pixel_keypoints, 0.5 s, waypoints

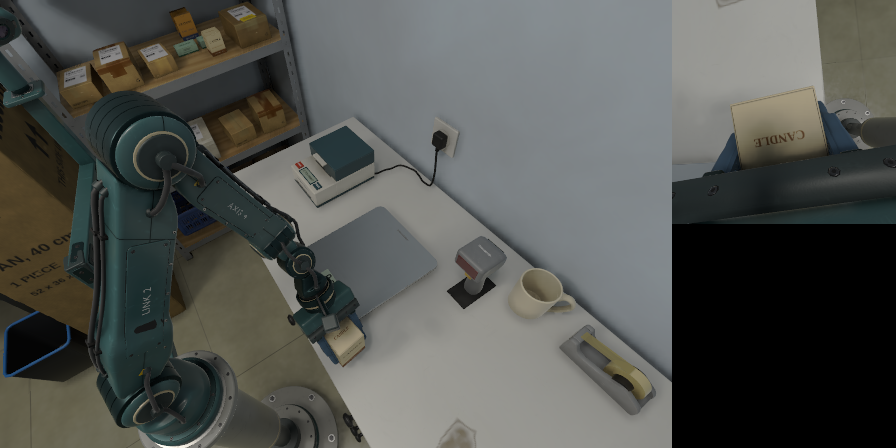R 21 238 649, 41 81 41, -78 55 -31, 60. Camera 1551, -10 -60 -79

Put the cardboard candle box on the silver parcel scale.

R493545556530573580520616565
